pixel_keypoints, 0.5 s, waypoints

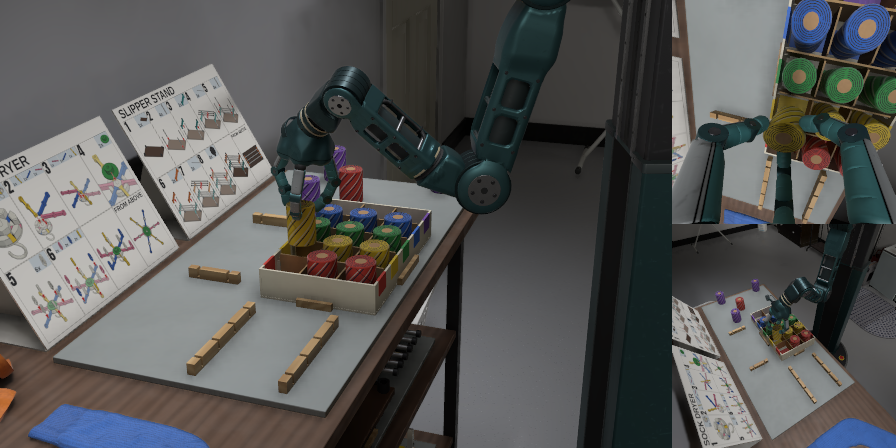R -61 -33 1586, -10 87 49, 76 39 -52, 40, tips 0 -29 152, 25 15 152, -24 14 151. Base. Camera 729, -2 -92 -39

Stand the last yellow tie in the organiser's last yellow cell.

R471416513455501510475516515t500504499i498496499m501497500 B500500500
